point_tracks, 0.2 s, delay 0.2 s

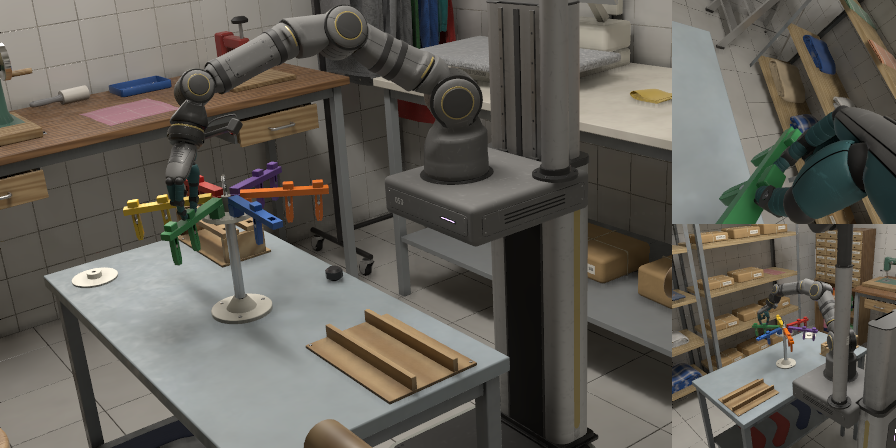R -259 -24 1621, 10 91 40, -37 40 -84, 8, tips 14 26 104, 13 54 106, 5 38 53. Base. Camera 775, -9 -93 -35
0: (175.6, 144.8, 1.574)
1: (191.2, 206.4, 1.633)
2: (183.3, 212.6, 1.609)
3: (0.014, 0.026, 0.104)
4: (0.013, 0.054, 0.106)
5: (0.005, 0.038, 0.053)
base: (0.000, 0.000, 0.000)

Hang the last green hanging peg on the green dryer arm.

0: (173.9, 124.7, 1.575)
1: (190.2, 186.6, 1.636)
2: (180.6, 193.5, 1.608)
3: (0.014, 0.022, 0.104)
4: (0.013, 0.058, 0.106)
5: (0.005, 0.037, 0.054)
